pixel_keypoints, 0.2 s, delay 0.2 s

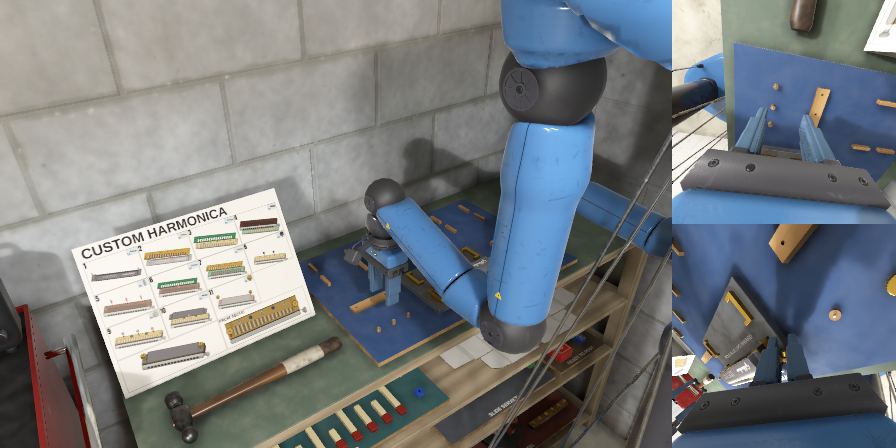R 412 88 1217, -43 78 45, 90 37 23, 14. L 101 143 1053, 4 86 51, -52 -41 75, 46. Base. Camera 757, -5 -86 -51

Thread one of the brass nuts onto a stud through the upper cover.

R696496500662549501671555499 L547528500 B500500500
